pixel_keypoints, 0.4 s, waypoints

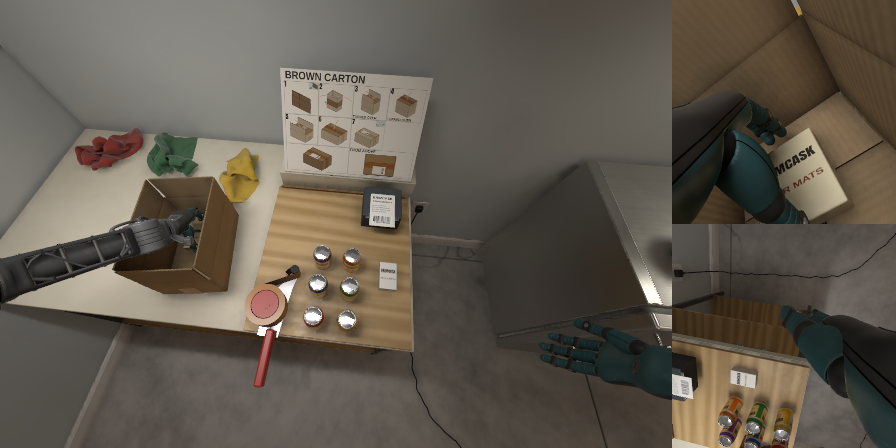R 361 164 444, -77 -35 54, 30 55 78, 30, tips 56 103 75, 27 143 97, 5 153 102, -18 145 97. L -430 29 840, 0 47 88, 5 88 -47, 94, tips 15 8 124, 24 -102 125, 6 -102 125, -10 -40 65. Base. Head 10 62. Camera 1597, 0 -47 -88

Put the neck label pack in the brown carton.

R814714501719639506710650497t501500500i500500500m500500500r500501500 L325458381346518396354470398t500500500i500500500m500499500r500500500 B500500500
